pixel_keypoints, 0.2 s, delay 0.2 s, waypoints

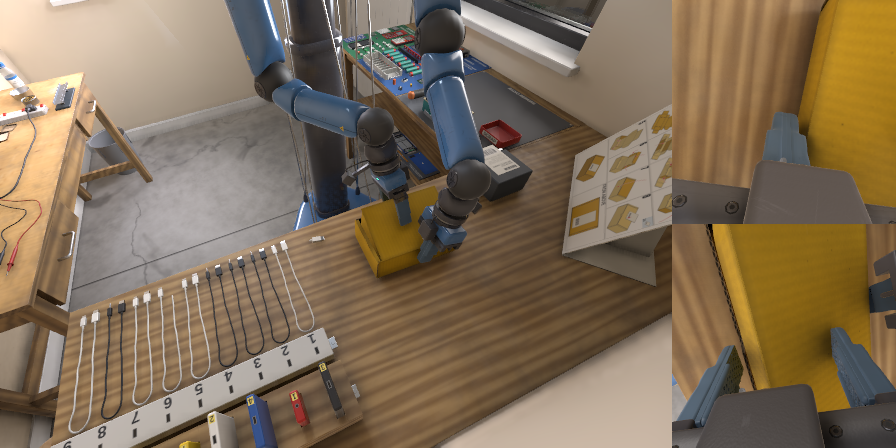R 150 -35 763, 31 73 60, 29 53 -80, 82. L 211 76 726, -17 71 68, -34 -69 64, 0. Base. Camera 688, -6 -62 -78

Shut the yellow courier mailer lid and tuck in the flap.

R546413517546456520566488517 L608492499584540502591553496 B500500500
